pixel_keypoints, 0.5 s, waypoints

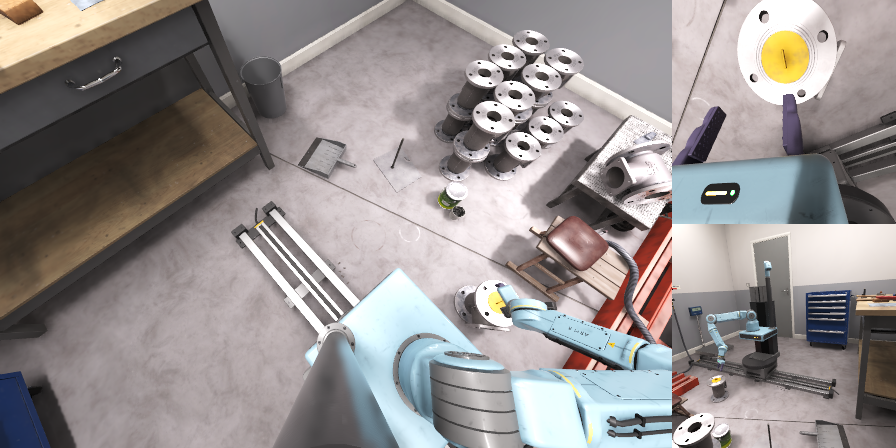R 630 297 869, 38 18 91, 35 88 -32, 72. Base. Camera 1249, 0 -36 -93

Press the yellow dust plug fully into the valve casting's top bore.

R683628500665603500679641499 B500500500
